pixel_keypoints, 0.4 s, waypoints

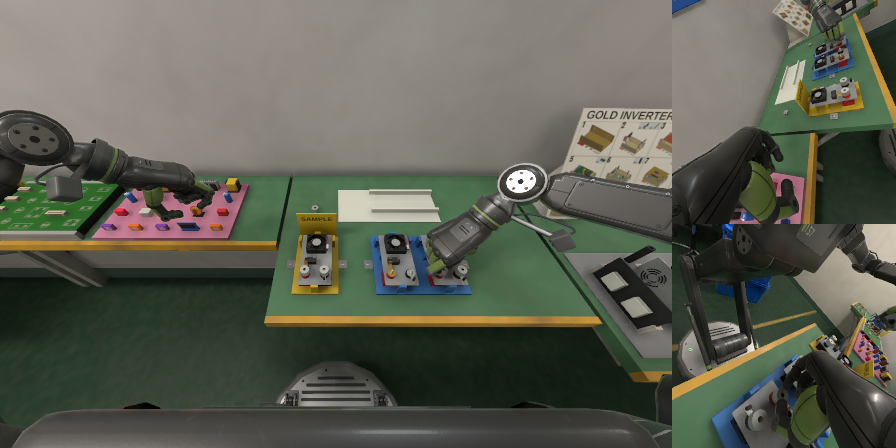R 234 102 500, 1 64 77, -91 32 -26, 6, tips 18 31 107, 18 61 108, 7 44 66, -10 41 59, -21 40 54. L -303 -23 473, 0 64 76, -82 44 -37, 15, tips 17 -26 106, 17 -68 108, 6 -44 74, -10 -40 66, -21 -39 60. Base. Head 0 50. Camera 497, 0 -64 -77

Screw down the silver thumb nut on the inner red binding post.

R627520501608569489599565512t500506497i502492496m500501497r500501497l500500498 L322411500346488497367477502t500500500i500500500m500500500r500500500l501500500 B500500500
